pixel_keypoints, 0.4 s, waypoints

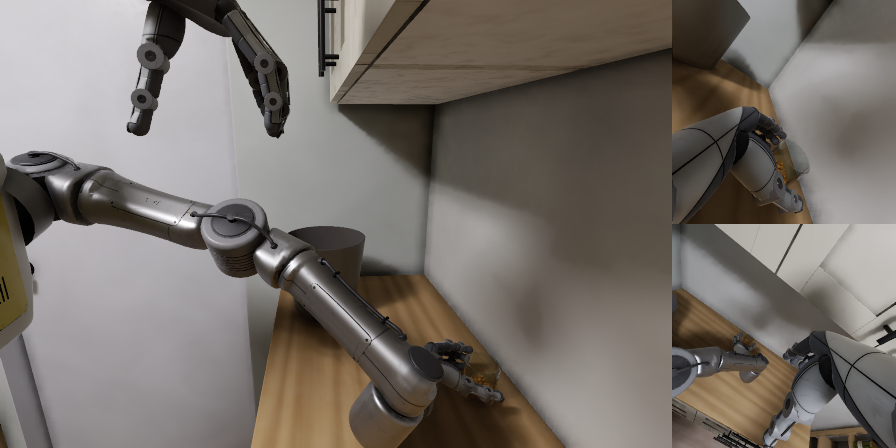R -120 -97 321, 0 97 25, 100 -2 7, 104, tips 9 -10 133, 25 112 135, 7 113 135, -11 113 131. L 248 256 590, 95 23 19, 13 25 -96, 86, tips 10 0 134, 25 -102 136, 6 -103 136, -11 -100 131. Camera 451, 0 -97 -25

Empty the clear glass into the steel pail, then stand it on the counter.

R359136501305346501438346501 L580704503656747519630697489t501491500i500508500m500508500r500507500
